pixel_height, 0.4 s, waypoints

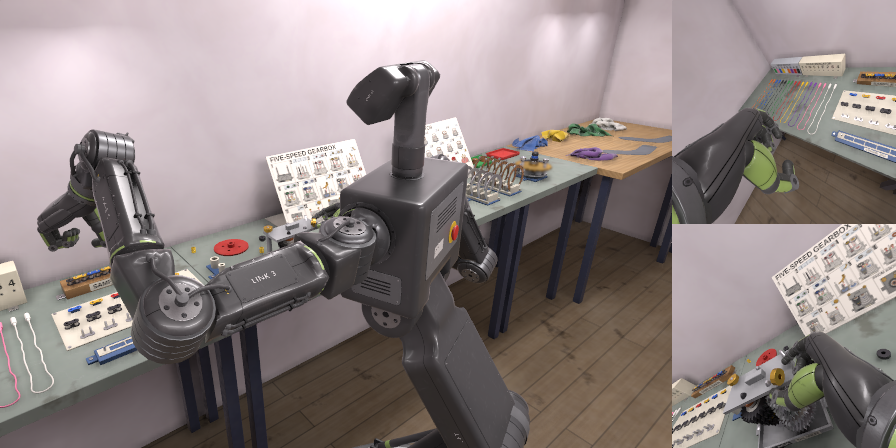R -62 613 1349, -92 34 -19, -20 -1 98, 27, tips 15 18 125, 15 76 126, 6 43 74, -10 40 66, -21 39 60. L -455 393 751, 0 98 18, 100 0 0, 23, tips 17 -20 107, 16 -73 108, 6 -44 74, -10 -40 66, -22 -39 60. Base. Camera 769, 0 42 91, 100 1 0

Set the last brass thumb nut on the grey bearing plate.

R314221154500500500499i500499500m500500500l500500500 L082248376500500500501t500500500i500500500m500500500l501500499 B500500500
